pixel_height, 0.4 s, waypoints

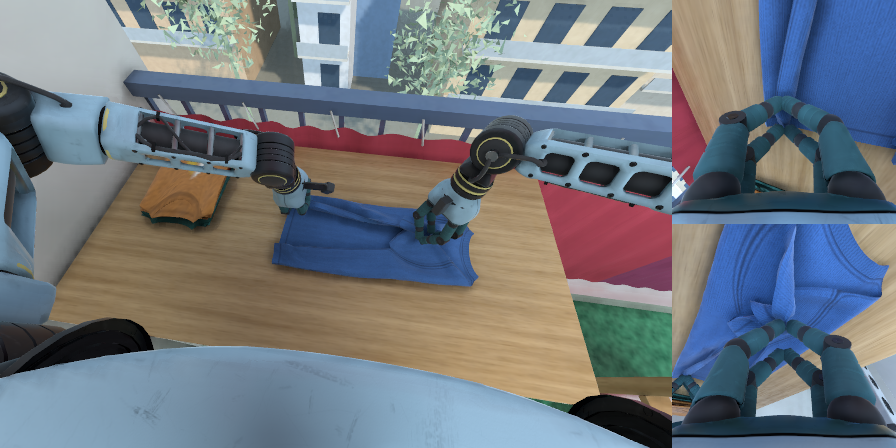R 191 492 259, -20 97 -14, 54 -1 -84, 0, tips 19 -5 132, 19 10 132, -19 5 132, -19 -5 132. L -88 528 367, 5 95 31, -13 32 -94, 0, tips 19 3 131, 19 -6 131, -19 -7 133, -19 8 132. Base. Head 8 60. Camera 562, 0 87 50, 100 0 0

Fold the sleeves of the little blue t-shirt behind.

R427245054500480500500t499517492i500478489m500479488r500520489 L298202030503500499500t500475483i500537472m500539469r500463472 B500500500
